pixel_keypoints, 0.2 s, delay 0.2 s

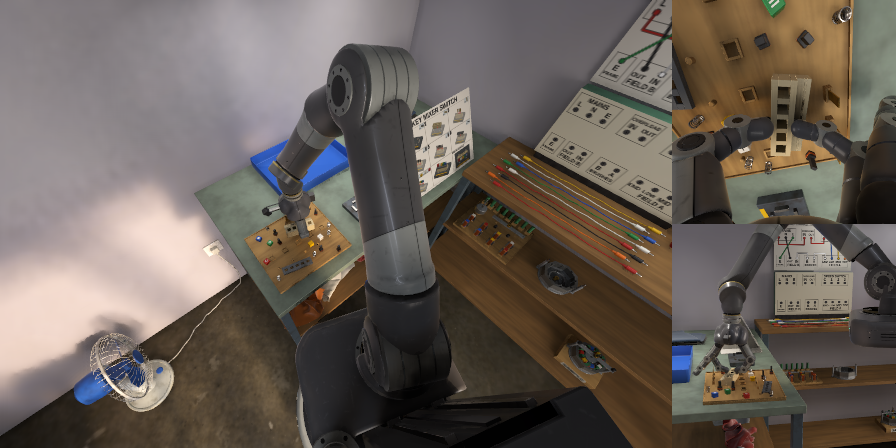R -130 6 951, -1 54 84, -38 -78 50, 18, tips 0 -23 158, 30 113 167, 0 18 160, -30 113 167. Camera 829, 0 -57 -82

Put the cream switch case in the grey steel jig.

R473452477476488484473481476t500507496i500495503m500487494r500496502
